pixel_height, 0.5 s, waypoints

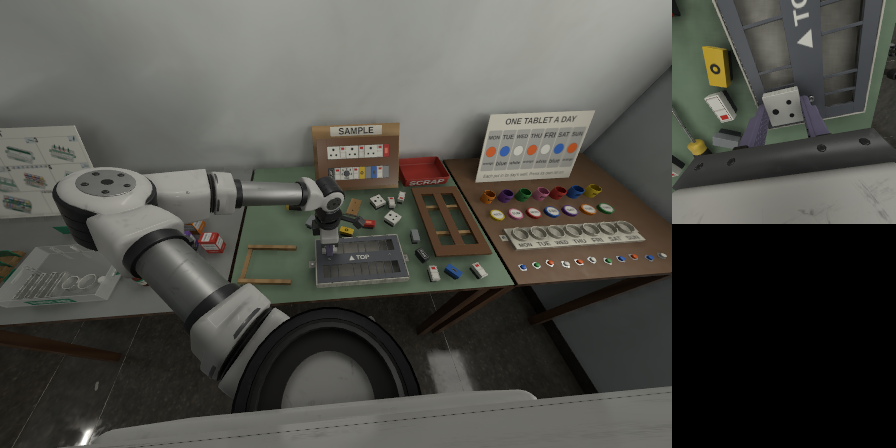R -22 600 376, -1 100 0, 8 0 -100, 44. Base. Head -4 53. Camera 650, 0 79 61, 100 0 0

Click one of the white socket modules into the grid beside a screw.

R328247032500501500490 B500500500 E499500
